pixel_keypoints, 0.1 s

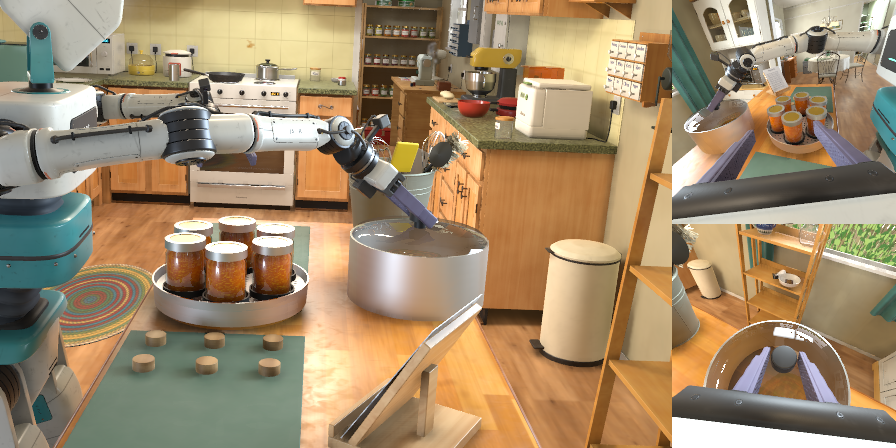R 170 -15 1602, 67 57 47, 40 26 -88, 51. L -239 -141 1756, 34 57 -75, -93 6 -37, 108. Camera 561, 5 -96 -26

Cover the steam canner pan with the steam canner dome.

R545433500581485487587489513 L378362500
